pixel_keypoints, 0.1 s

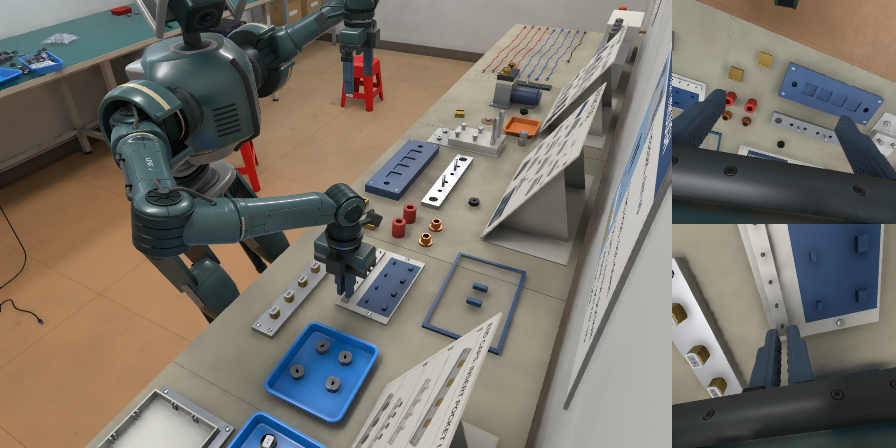R 19 132 964, 3 79 61, 86 29 -42, 8. L 53 -337 1113, 3 80 60, 39 -56 73, 110. Base. Camera 725, -3 -80 -60

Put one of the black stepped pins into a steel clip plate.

R507533505501596506515605504 L521202500
